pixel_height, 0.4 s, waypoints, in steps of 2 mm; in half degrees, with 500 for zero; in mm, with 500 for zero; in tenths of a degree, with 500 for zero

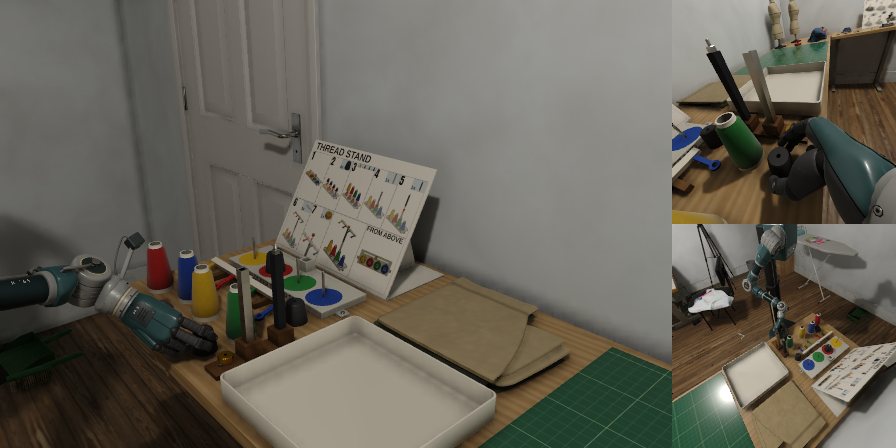R -262 569 948, 56 68 47, 65 -1 -76, 44, tips 15 17 124, 24 76 126, 7 76 125, -10 40 66, -21 39 60. Base. Camera 1384, -1 35 94, 100 2 0

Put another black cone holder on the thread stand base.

R200333407500500500491t500501500i500490500m500496500r500500500l500500500
